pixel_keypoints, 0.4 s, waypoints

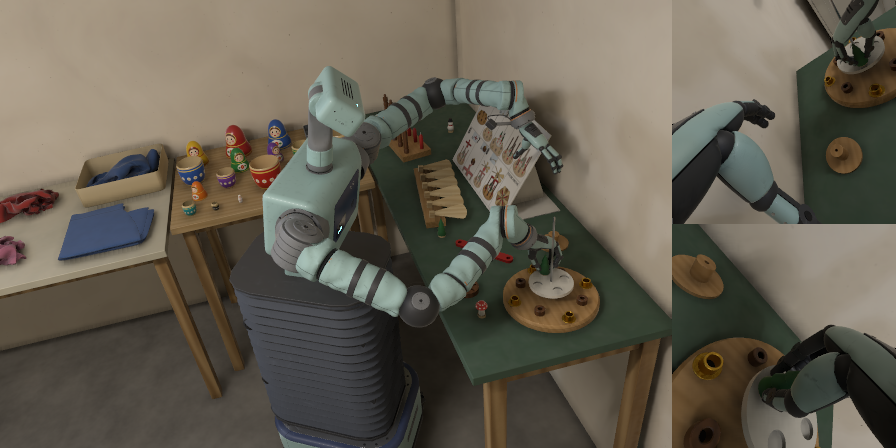R 518 104 1488, 22 81 55, 96 -27 1, 13, tips 13 26 104, 17 51 106, 3 52 105. L 536 -156 1607, 16 80 57, -61 -37 70, 81, tips 13 26 94, 18 -104 94, 3 -104 96. Base. Camera 1897, -16 -81 -57

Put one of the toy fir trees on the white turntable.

R704504500701563500711559500t500499500i500500500 L698352500t500500500i500500500m500500499 B500500500
